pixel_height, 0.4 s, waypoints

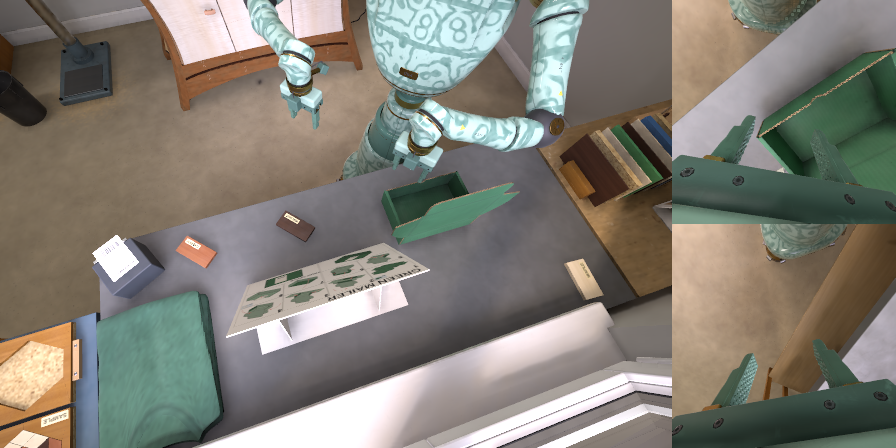R -93 735 638, 0 100 0, 85 0 -53, 70. L 208 734 453, -1 100 0, 85 1 -52, 70. Base. Camera 872, 0 93 37, 100 0 0

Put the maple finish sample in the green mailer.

R304118137 L417170140500510497520
